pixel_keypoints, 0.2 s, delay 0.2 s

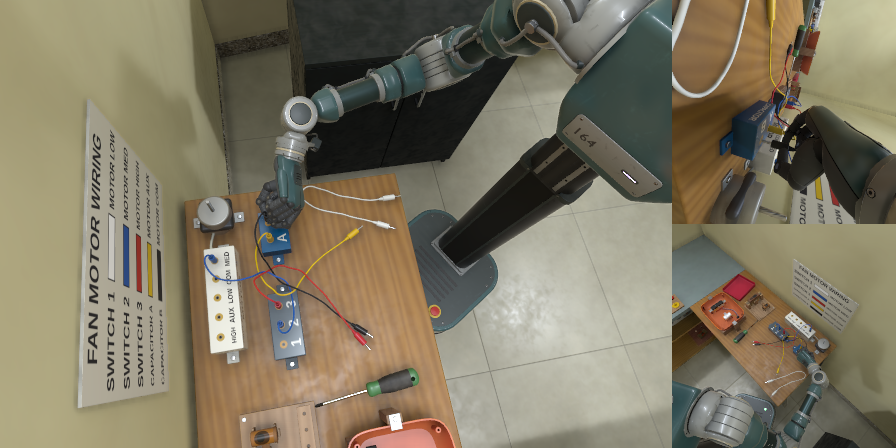R -151 -9 835, -73 64 25, 58 77 -27, 1, tips 17 34 106, 19 56 108, 7 45 62, -10 43 56, -22 42 50. Base. Camera 865, 6 -33 -94

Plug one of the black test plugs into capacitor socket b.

R468437506425489505429498507t501505497i501495497m500500500r500500500l500500500 B500500500
